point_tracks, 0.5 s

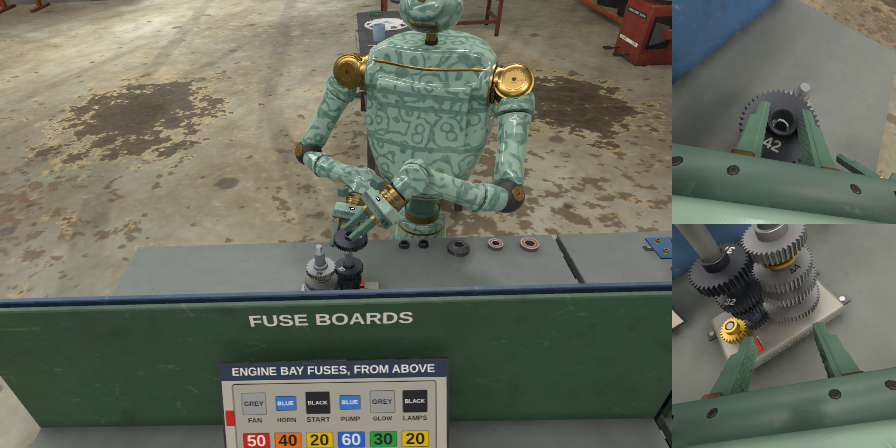R 23 61 1402, -28 92 -25, -91 -18 36, 60. L 39 20 1218, -74 65 14, -35 -56 75, 31. Base. Camera 1018, -5 -80 -60
0: (354.2, 206.3, 1.433)
1: (355.6, 246.6, 1.388)
2: (330.5, 241.2, 1.417)
10: (386.1, 199.5, 1.201)
11: (346.7, 225.1, 1.237)
12: (354.1, 236.5, 1.199)
base: (0.000, 0.000, 0.000)

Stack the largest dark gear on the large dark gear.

0: (354.3, 206.2, 1.433)
1: (355.7, 246.4, 1.388)
2: (330.6, 241.0, 1.417)
10: (383.2, 208.7, 1.220)
11: (346.3, 236.7, 1.244)
12: (349.1, 241.2, 1.229)
